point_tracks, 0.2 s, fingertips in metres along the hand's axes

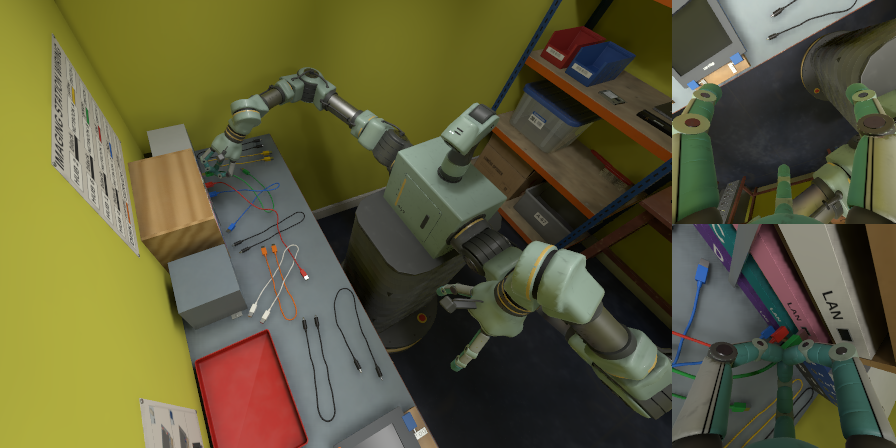R -406 -170 1017, -59 65 47, -71 -70 8, 1, tips 0 -9 133, 5 3 130, -8 6 133. L 263 202 605, -9 56 82, -49 -74 45, 142, tips 0 82 147, 71 -41 147, -71 -41 147. Base. Camera 1714, 9 -56 -82
0: (228.1, 143.8, 0.961)
1: (214.8, 174.0, 1.016)
2: (210.5, 169.7, 1.018)
3 thumb: (0.000, -0.009, 0.133)
4 index: (0.005, 0.003, 0.130)
5 middle: (-0.008, 0.006, 0.133)
10: (500.7, 304.3, 0.506)
11: (441.5, 290.7, 0.642)
12: (498.6, 364.2, 0.568)
13 thumb: (0.000, 0.082, 0.147)
14 index: (0.071, -0.041, 0.147)
15 middle: (-0.071, -0.041, 0.147)
base: (0.000, 0.000, 0.000)

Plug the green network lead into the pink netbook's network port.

0: (225.1, 144.4, 0.957)
1: (211.5, 174.5, 1.013)
2: (207.4, 170.2, 1.014)
3 thumb: (0.000, 0.001, 0.126)
4 index: (-0.003, -0.002, 0.124)
5 middle: (0.004, -0.003, 0.123)
10: (500.2, 304.4, 0.506)
11: (441.2, 290.8, 0.642)
12: (498.2, 364.4, 0.568)
